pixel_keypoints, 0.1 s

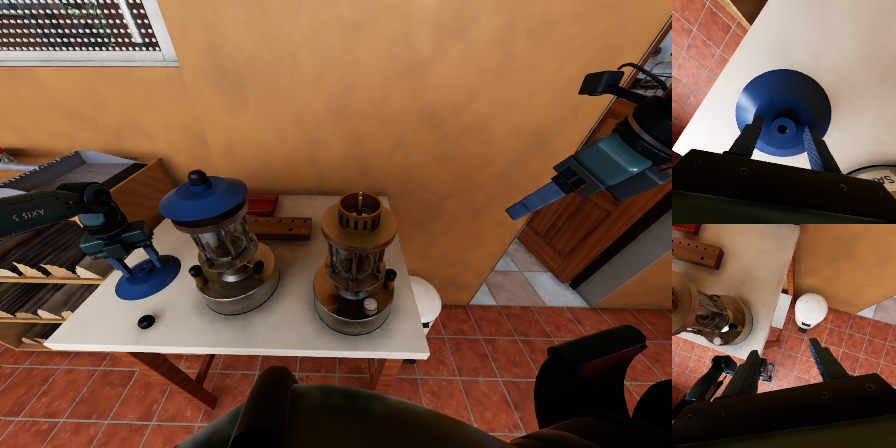R 302 -31 343, -20 45 87, 88 -30 36, 68. L -496 108 575, -1 77 64, 89 -29 36, 56. Base. Camera 489, 0 -77 -64

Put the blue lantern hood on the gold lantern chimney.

R802379500 L279511505325556504290571504 B500500500
